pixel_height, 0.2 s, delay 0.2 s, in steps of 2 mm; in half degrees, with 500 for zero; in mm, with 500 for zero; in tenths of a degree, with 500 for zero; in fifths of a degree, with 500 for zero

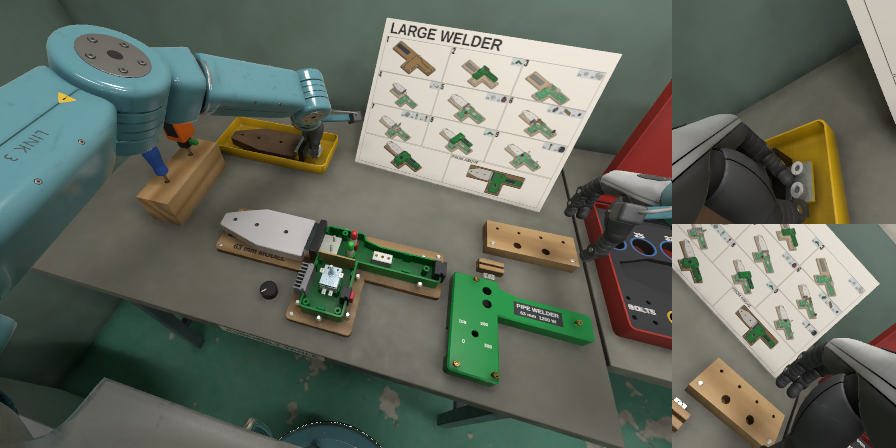R 366 362 256, 0 100 0, 28 0 96, 64, tips 15 7 124, 24 86 126, 6 87 126. L -55 471 576, 0 100 0, 22 0 -98, 9, tips 15 -30 124, 15 -63 125, 6 -44 74. Base. Head 16 53. Camera 1264, 0 80 60, 100 0 0

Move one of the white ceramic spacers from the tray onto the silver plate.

R582230451500500500501t500499500i500501500 L314148396500500500501t500500501i499499500m500500499 B500500500 E500500
